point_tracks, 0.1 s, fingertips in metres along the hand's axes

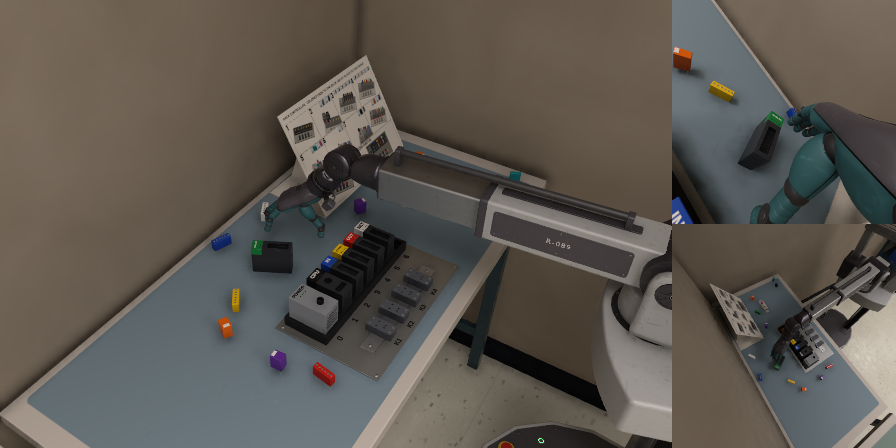R -99 16 1556, -1 76 64, -99 -12 12, 93, tips 15 -17 118, 22 110 115, 4 112 119, -13 113 116, -28 108 94. Base. Camera 1142, 1 -76 -65
0: (291.3, 189.3, 1.479)
1: (316.4, 232.7, 1.549)
2: (269.7, 227.0, 1.563)
3 thumb: (0.015, -0.017, 0.118)
4 index: (0.022, 0.110, 0.115)
5 middle: (0.004, 0.112, 0.119)
6 ring: (-0.013, 0.113, 0.116)
7 little: (-0.028, 0.108, 0.094)
base: (0.000, 0.000, 0.000)

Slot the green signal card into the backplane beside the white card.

0: (275.6, 191.6, 1.474)
1: (301.3, 233.9, 1.548)
2: (253.9, 230.0, 1.556)
5 middle: (0.004, 0.111, 0.119)
6 ring: (-0.013, 0.112, 0.116)
